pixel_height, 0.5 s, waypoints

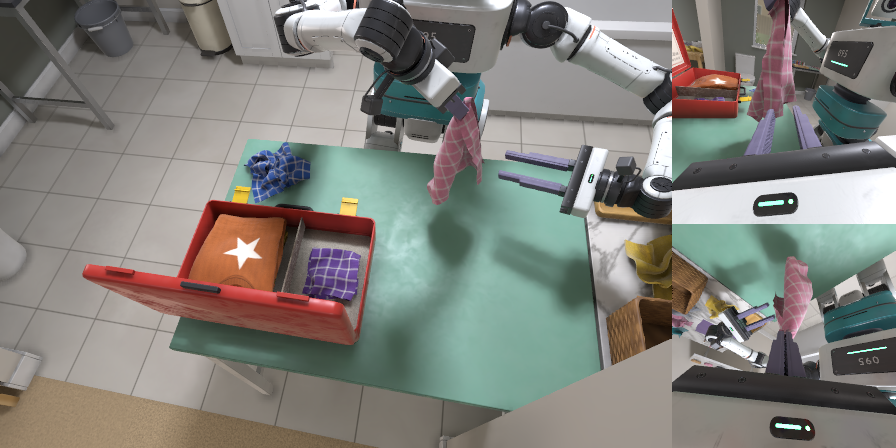R 164 560 552, 53 82 24, -47 5 88, 2. L 292 729 549, -86 17 48, 40 -34 85, 34. Base. Camera 932, -8 86 50, 100 9 0

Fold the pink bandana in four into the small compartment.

R457108372500500500501 L491164196501507500497 B500500500
